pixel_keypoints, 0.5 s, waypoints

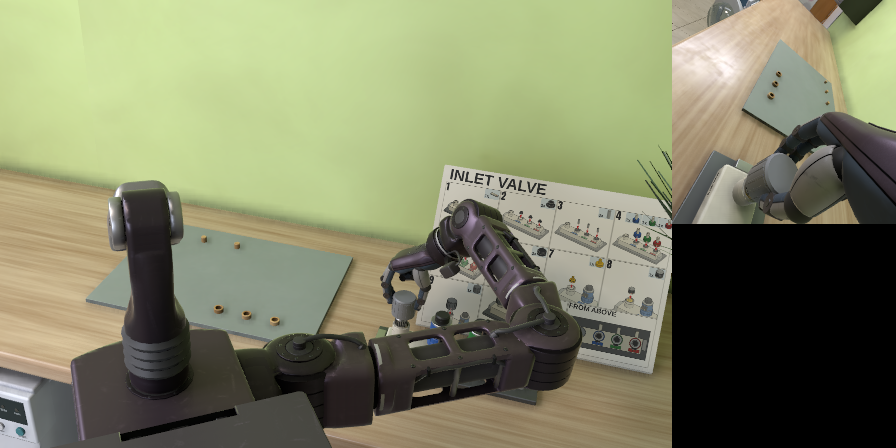R 116 128 1286, -5 86 51, -88 -28 39, 32, tips 12 16 104, 20 61 105, 5 61 105, -9 36 47, -18 35 43. Base. Camera 877, 5 -86 -51

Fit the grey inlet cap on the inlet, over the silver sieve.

R573523505577618505557608501t502521494i499488497m501490496r500500500l501499501 B500500500
